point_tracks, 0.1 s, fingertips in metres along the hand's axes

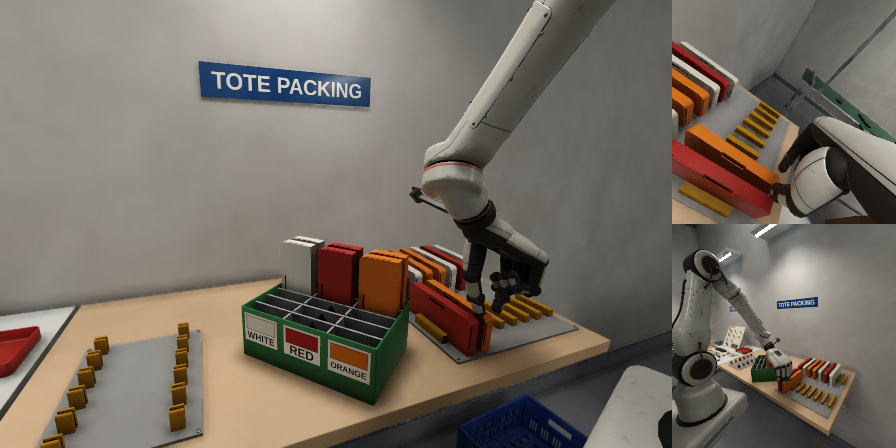R 293 155 636, -1 97 25, 94 -7 33, 9, tips 21 45 177, 22 88 178, 9 62 106, -14 57 94, -30 56 84. Base. Camera 395, 2 -97 -24
0: (496.4, 244.4, 0.606)
1: (482.1, 305.2, 0.631)
2: (493.9, 302.9, 0.641)
3 thumb: (0.021, 0.045, 0.177)
4 index: (0.022, 0.088, 0.178)
5 middle: (0.009, 0.062, 0.106)
6 ring: (-0.014, 0.057, 0.094)
7 little: (-0.030, 0.056, 0.084)
base: (0.000, 0.000, 0.000)

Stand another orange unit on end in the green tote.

0: (495.8, 251.0, 0.609)
1: (481.4, 311.3, 0.634)
2: (493.5, 309.0, 0.643)
3 thumb: (0.021, 0.044, 0.177)
4 index: (0.021, 0.089, 0.178)
5 middle: (0.009, 0.062, 0.105)
